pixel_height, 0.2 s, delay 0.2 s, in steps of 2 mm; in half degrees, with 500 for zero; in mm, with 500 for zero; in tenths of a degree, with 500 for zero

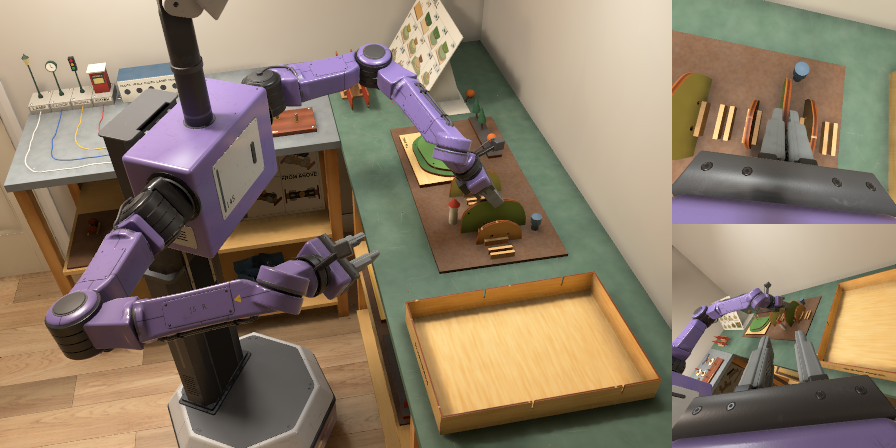R -1 838 864, 63 30 71, 59 40 -70, 30. L 329 1098 1288, 57 82 8, 13 0 -99, 7. Base. Camera 2053, -4 67 74, 100 6 0

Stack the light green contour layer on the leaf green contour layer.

R363248607 L496190491500501499493
